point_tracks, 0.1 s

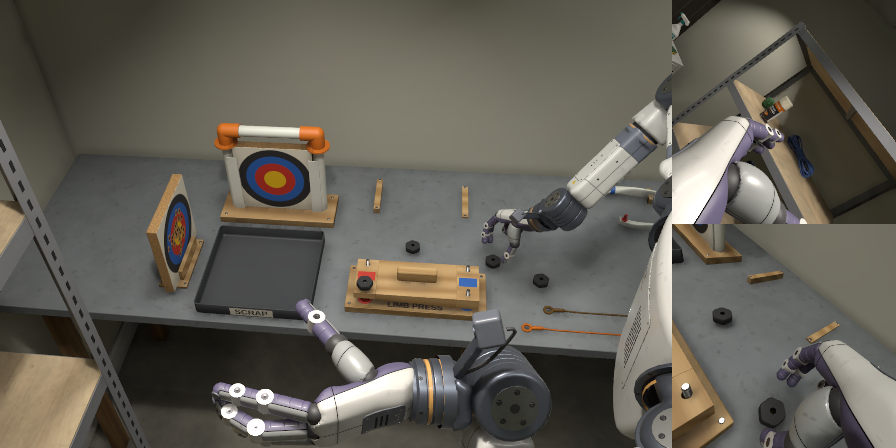R 377 56 1655, -25 78 58, -39 -63 68, 55, tips 15 12 124, 24 81 125, 7 82 125, -10 40 66, -21 39 60. L -63 119 655, -81 -44 38, 58 -58 56, 96, tips 15 12 123, 21 -106 124, 4 -106 125, -13 -107 122, -28 -104 102. Base. Camera 2091, -4 -72 -70
0: (515.7, 206.6, 1.586)
1: (504.1, 257.4, 1.629)
2: (486.9, 236.8, 1.680)
3: (0.015, 0.012, 0.124)
4: (0.024, 0.081, 0.125)
5: (0.007, 0.082, 0.125)
6: (-0.010, 0.040, 0.066)
7: (-0.021, 0.039, 0.060)
10: (374.4, 422.0, 0.609)
11: (305.1, 310.1, 0.687)
12: (225.2, 395.9, 0.622)
13: (0.015, 0.012, 0.123)
14: (0.021, -0.106, 0.124)
15: (0.004, -0.106, 0.125)
16: (-0.013, -0.107, 0.122)
17: (-0.028, -0.104, 0.102)
base: (0.000, 0.000, 0.000)

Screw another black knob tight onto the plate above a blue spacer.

0: (514.9, 210.4, 1.593)
1: (504.4, 260.6, 1.639)
2: (487.4, 239.9, 1.689)
3: (0.015, 0.011, 0.124)
4: (0.023, 0.082, 0.125)
6: (-0.010, 0.041, 0.066)
10: (374.2, 422.2, 0.609)
11: (304.9, 310.3, 0.687)
12: (225.1, 396.2, 0.622)
